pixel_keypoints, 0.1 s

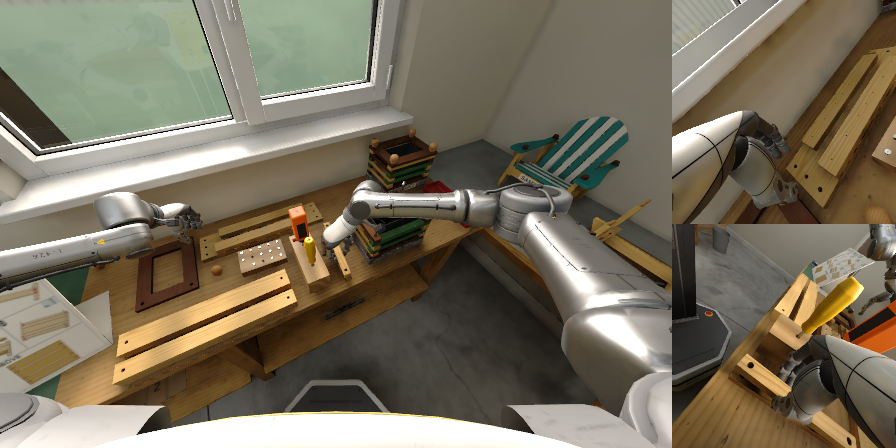R 11 102 743, 9 63 77, -92 35 -17, 19, tips 16 34 134, 25 69 135, 6 68 135, -11 67 132. L -459 29 720, 0 66 75, 4 75 -66, 44, tips 14 -21 134, 25 -80 135, 6 -81 136, -11 -82 131. Base. Head 0 49. Camera 674, 0 -66 -75

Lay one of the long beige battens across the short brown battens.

R501496452508530456501534460t502527489i498483494m500493497r500494498 L337472499354522504360503495t500500500i500500500r500499500 B500500500 E499500
